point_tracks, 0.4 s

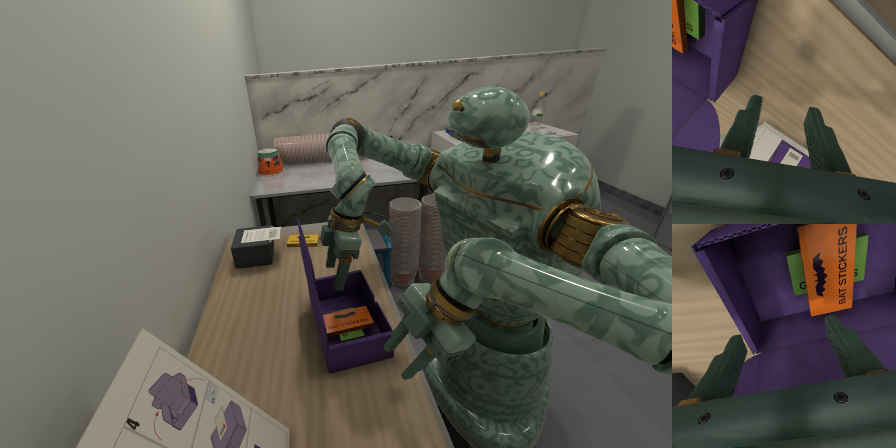R -3 111 732, -18 89 42, 22 45 -86, 75. L 107 222 535, -44 79 43, 44 61 -66, 41. Base. Camera 567, -6 -88 -47
0: (343.9, 225.1, 0.682)
1: (329.4, 260.5, 0.774)
2: (338.6, 285.0, 0.691)
10: (442.2, 308.2, 0.483)
11: (410.7, 373.9, 0.515)
12: (389.6, 341.4, 0.555)
base: (0.000, 0.000, 0.000)

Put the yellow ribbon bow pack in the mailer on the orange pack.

0: (328.7, 204.9, 0.779)
1: (318.2, 237.9, 0.873)
2: (323.3, 258.0, 0.787)
10: (442.2, 308.0, 0.483)
11: (410.7, 373.7, 0.515)
12: (389.6, 341.2, 0.555)
